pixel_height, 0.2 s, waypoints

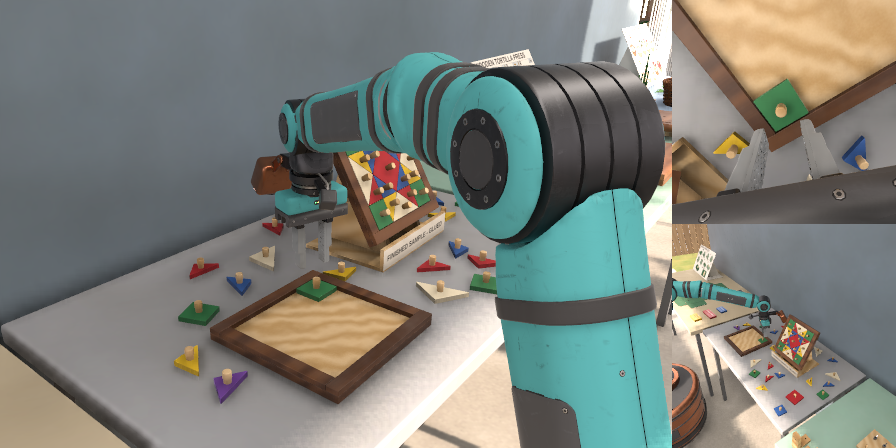R -37 450 925, 0 100 0, -84 0 -54, 34. Base. Camera 526, 0 39 92, 100 -1 0

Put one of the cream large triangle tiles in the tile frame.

R300243085500519500500 B500500500
